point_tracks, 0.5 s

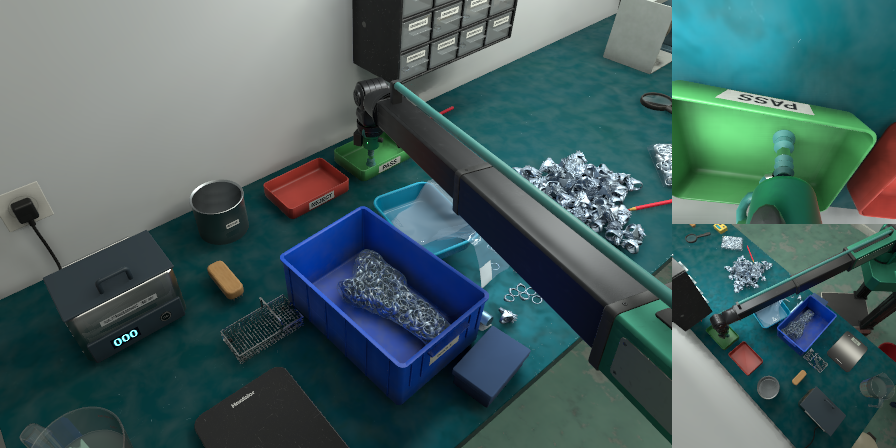R 87 -150 1328, 3 73 68, -46 61 -64, 0. Camera 798, -4 -73 -68
0: (370.5, 121.5, 1.247)
1: (371.6, 160.8, 1.335)
2: (368.2, 165.1, 1.322)

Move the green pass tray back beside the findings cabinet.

0: (370.4, 121.5, 1.247)
1: (374.8, 156.6, 1.348)
2: (364.7, 169.5, 1.309)
